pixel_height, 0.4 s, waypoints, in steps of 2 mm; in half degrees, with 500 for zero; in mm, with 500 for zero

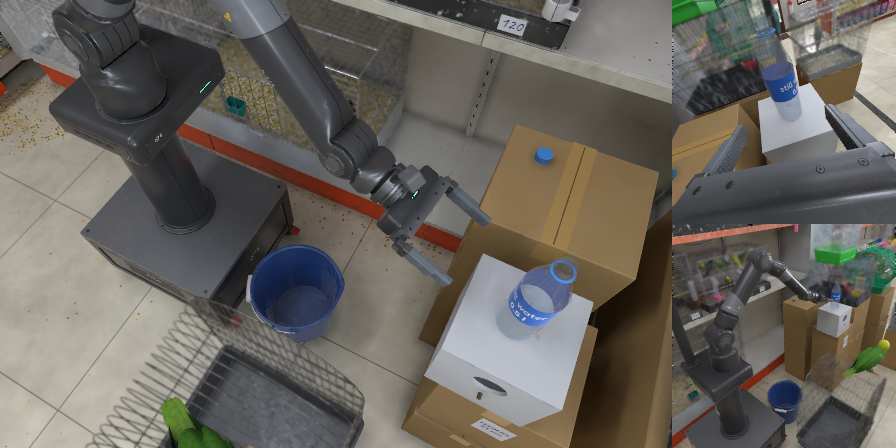R 172 615 315, 75 37 -54, -59 1 -81, 110. Camera 1579, -2 86 50, 100 2 0

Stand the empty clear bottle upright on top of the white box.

R460245482500500500500
